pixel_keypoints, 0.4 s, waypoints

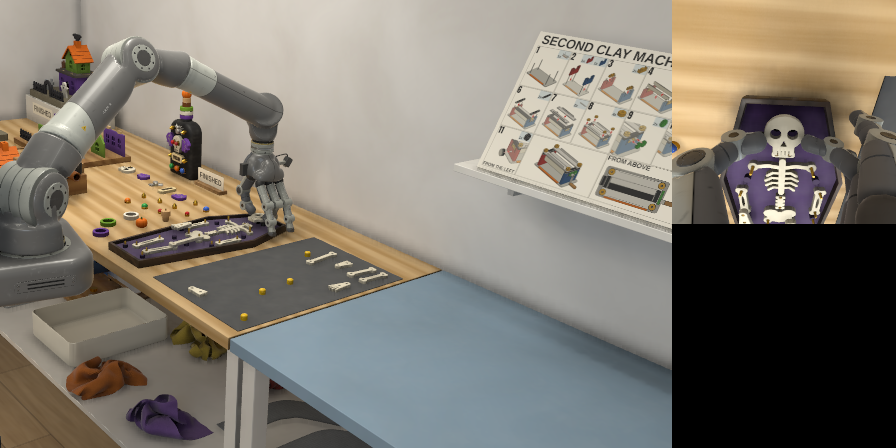R -203 -20 2258, -8 94 33, 67 29 -68, 41, tips 0 -33 159, 30 94 177, 0 31 161, -30 96 176. Base. Camera 786, 7 -94 -34

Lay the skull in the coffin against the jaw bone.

R425424500417485498427492503t500504498i500500500m500493497r500500500 B500500500
